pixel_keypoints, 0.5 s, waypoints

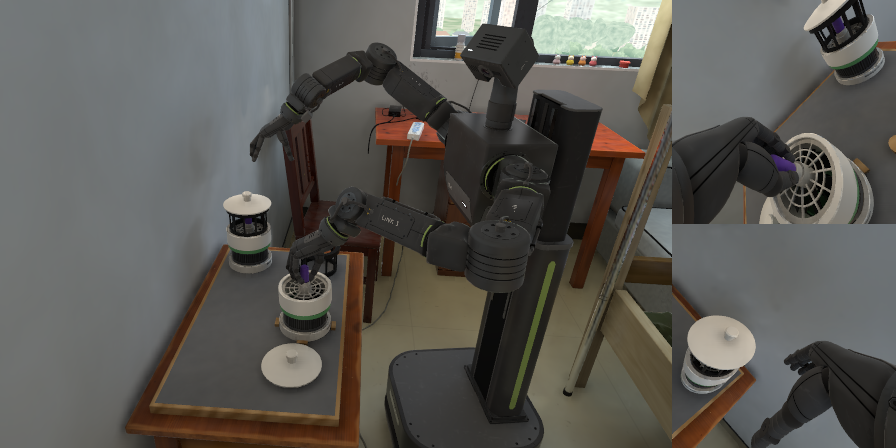R -171 -179 1316, -3 88 47, -99 2 -10, 81, tips 13 -10 103, 18 89 104, 3 90 105, -11 90 102, -24 88 86. L -67 110 1050, -9 90 42, 99 11 -3, 10, tips 12 -27 104, 18 -48 105, 3 -51 106, -10 -43 103, -24 -44 92. Base. Camera 742, 3 -88 -46

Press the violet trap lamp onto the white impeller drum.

R435334500455400500417400500 L475501506474577503464574503t501490497i499506498m501507498r500500500l500500500 B500500500
